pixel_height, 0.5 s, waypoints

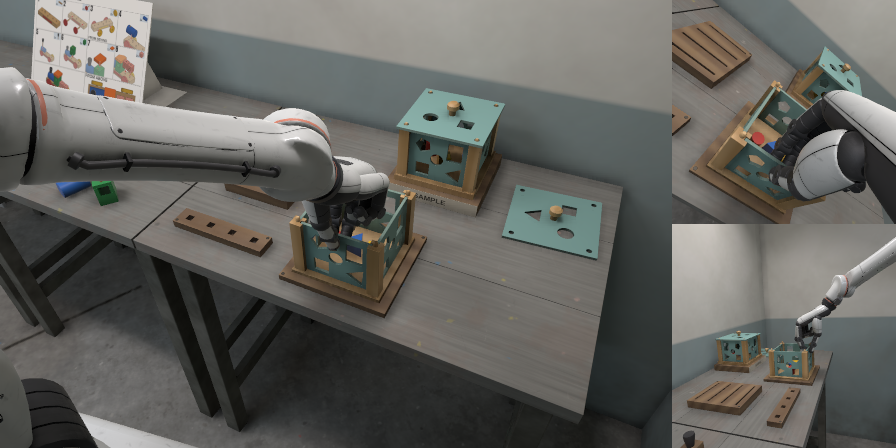R -19 588 628, 1 100 3, 42 -3 91, 0, tips 22 56 177, 33 78 178, 10 77 178, -14 57 88, -29 50 85. Base. Camera 711, -2 67 75, 100 3 0

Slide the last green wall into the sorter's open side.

R335226142500500500518t500489500i500510500m500510500r500500502l500502499 B500500500
